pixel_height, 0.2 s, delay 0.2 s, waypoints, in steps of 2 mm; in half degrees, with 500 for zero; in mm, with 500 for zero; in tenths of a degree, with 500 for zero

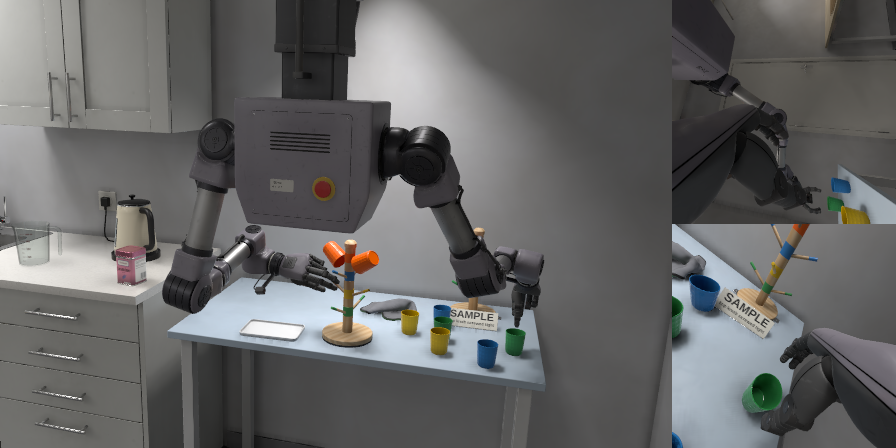R 561 649 1687, 0 100 0, 30 0 95, 74, tips 15 2 124, 25 91 125, 5 91 125, -11 40 66, -27 38 59. L -8 526 1555, 87 46 16, -38 44 81, 71, tips 15 -4 124, 24 -90 126, 5 -90 125, -11 -40 66, -27 -38 59. Base. Camera 1568, 1 22 98, 100 -3 0

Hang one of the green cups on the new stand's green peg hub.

R516322450500500500495t500506501i500497501m500498500r500500499l500500500 L326286521499500501501t500500500i500500500m500500500r500500499l500500500 B500501500
